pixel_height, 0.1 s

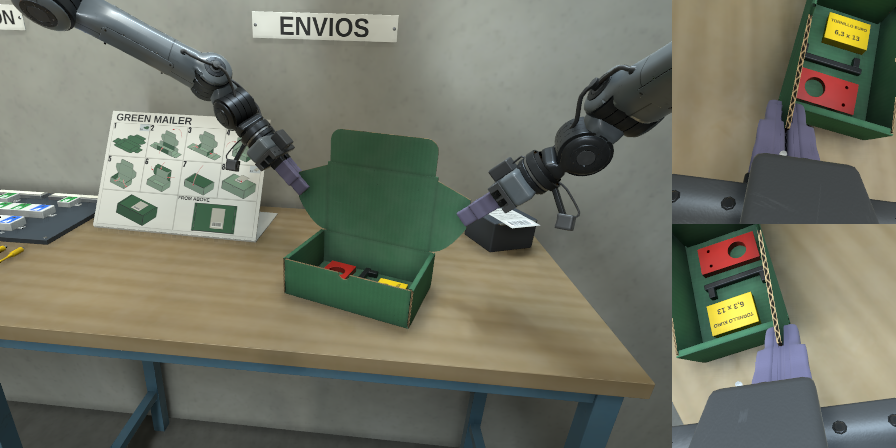R 243 269 705, -60 70 39, 55 0 83, 2. L -62 269 852, 68 70 -23, -31 0 -95, 6. Base. Camera 435, 1 38 92, 100 -3 0

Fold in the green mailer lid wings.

R462219164502530500498 L299188165502470499494 B500500500
